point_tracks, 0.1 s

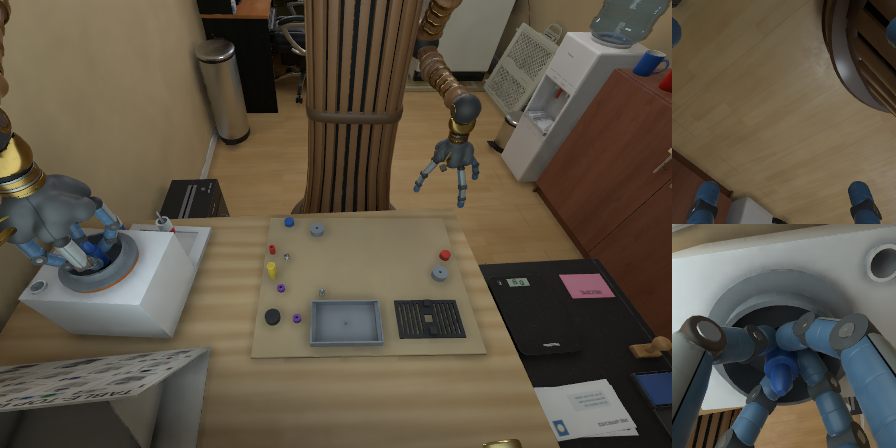R -466 59 600, -3 64 76, -58 -63 51, 16, tips 0 -20 178, 15 -10 175, 10 16 176, -18 14 176. L 394 -150 1121, 7 64 76, -97 21 -9, 195, tips 0 110 179, 110 0 179, 0 -110 179, -110 0 179. Base. Camera 1492, 4 -65 -76
0: (50.0, 211.6, 0.508)
1: (93.3, 260.3, 0.591)
2: (89.9, 247.4, 0.609)
3: (0.000, -0.020, 0.178)
4: (0.015, -0.010, 0.175)
5: (0.010, 0.016, 0.176)
6: (-0.018, 0.014, 0.176)
10: (452.5, 153.7, 1.029)
11: (416.7, 186.9, 1.111)
12: (473.4, 175.0, 1.130)
13: (0.000, 0.110, 0.179)
14: (0.110, 0.000, 0.179)
15: (0.000, -0.110, 0.179)
16: (-0.110, 0.000, 0.179)
base: (0.000, 0.000, 0.000)

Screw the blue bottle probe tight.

0: (51.0, 210.8, 0.508)
1: (93.2, 256.9, 0.595)
2: (91.3, 249.3, 0.606)
3: (0.001, -0.010, 0.173)
4: (0.006, 0.002, 0.170)
5: (-0.002, 0.004, 0.170)
6: (-0.002, 0.004, 0.168)
10: (452.6, 153.6, 1.029)
11: (416.7, 186.9, 1.111)
12: (473.4, 175.0, 1.130)
base: (0.000, 0.000, 0.001)
